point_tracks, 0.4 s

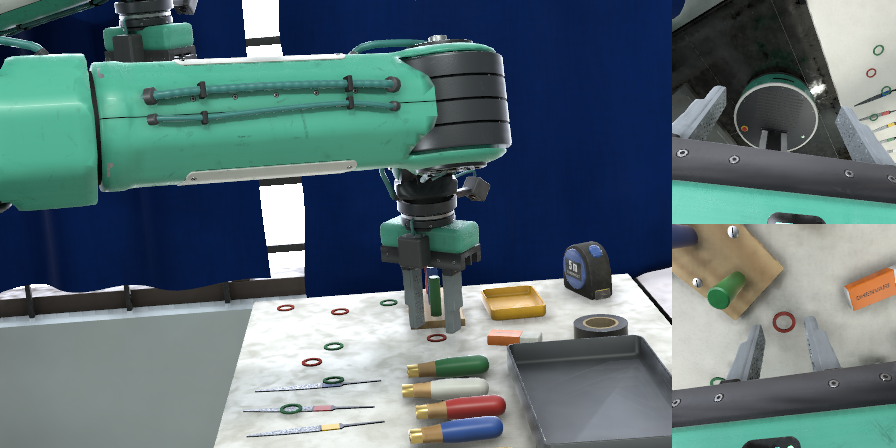R 119 115 1349, 9 97 24, 80 8 -59, 40. L -221 -124 1390, 8 97 24, 80 8 -59, 110. Camera 466, -8 -97 -24
0: (427.3, 221.9, 1.320)
1: (412.8, 315.0, 1.367)
2: (455.3, 321.4, 1.331)
10: (145.5, 25.2, 1.362)
11: (195.5, 124.1, 1.352)
12: (121.0, 121.6, 1.428)

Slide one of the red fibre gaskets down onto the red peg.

0: (428.8, 232.1, 1.322)
1: (414.2, 324.7, 1.369)
2: (456.8, 331.3, 1.334)
10: (145.5, 25.3, 1.362)
11: (195.6, 124.1, 1.352)
12: (121.1, 121.7, 1.429)
